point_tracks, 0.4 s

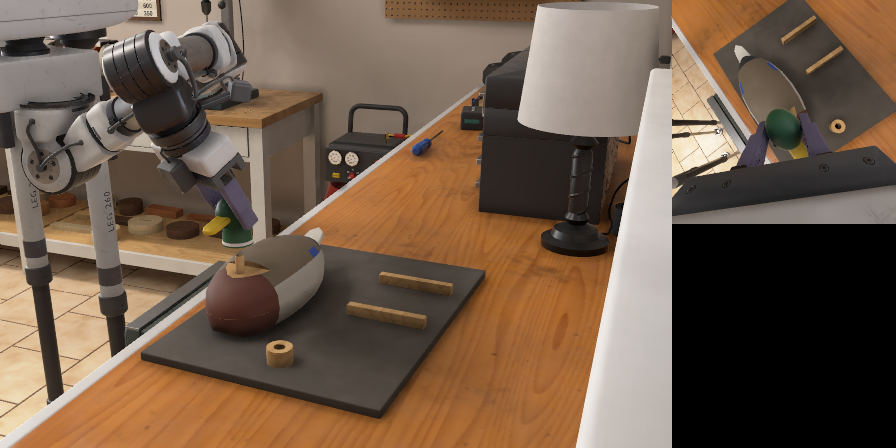R -127 -14 1010, 38 70 60, 68 24 -70, 42. Base. Camera 1508, -1 -94 -33
0: (186.4, 138.7, 0.938)
1: (219.2, 206.4, 1.032)
2: (248.4, 217.7, 0.989)
base: (0.000, 0.000, 0.000)

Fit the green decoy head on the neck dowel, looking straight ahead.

0: (189.8, 152.9, 0.943)
1: (222.0, 219.9, 1.035)
2: (249.1, 230.2, 0.997)
